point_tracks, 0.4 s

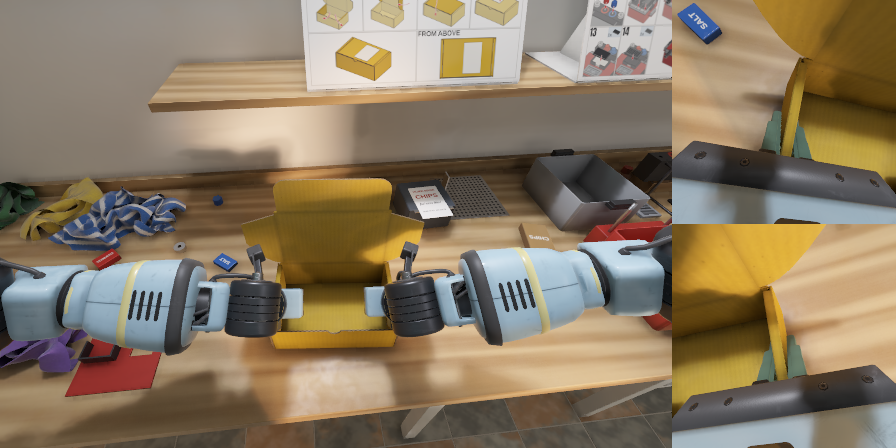R 105 151 617, -1 19 98, 100 -3 1, 10. L -114 157 613, -1 21 98, 100 -2 1, 10. Base. Head 0 46. Camera 571, 0 -70 -71
0: (398.8, 300.2, 0.499)
1: (379.1, 296.6, 0.617)
2: (393.5, 296.2, 0.617)
10: (266.7, 303.1, 0.496)
11: (286.5, 300.0, 0.614)
12: (271.9, 300.3, 0.613)
base: (0.000, 0.000, 0.000)
head: (-0.001, 0.795)

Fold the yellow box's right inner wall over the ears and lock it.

0: (396.4, 304.8, 0.512)
1: (367.5, 299.9, 0.630)
2: (401.0, 298.6, 0.631)
10: (267.9, 311.0, 0.509)
11: (298.7, 303.6, 0.628)
12: (261.2, 304.5, 0.627)
